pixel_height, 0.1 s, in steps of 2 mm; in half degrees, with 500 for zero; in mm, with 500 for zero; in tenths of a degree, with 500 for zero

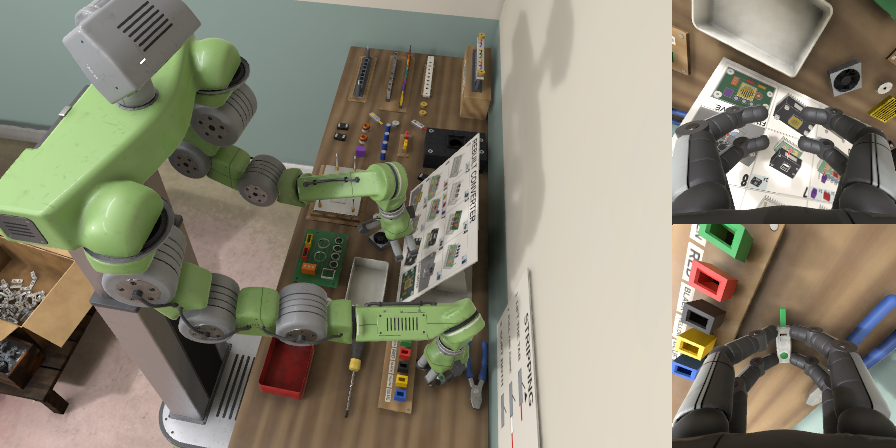R 244 1136 476, 0 100 0, 93 0 37, 10, tips 18 -13 146, 18 13 146, -18 13 146, -18 -13 146. L 166 1025 763, 23 97 4, -25 2 97, 31, tips 18 24 131, 18 -24 131, -18 -24 131, -18 24 130. Base. Camera 1990, 0 78 63, 100 0 0

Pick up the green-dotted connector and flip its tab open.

R439369433501500501490t500523488i500467480m500467480r500534480 L400245482500500500501t500500499i500499500m500499500r500500500 B500500500
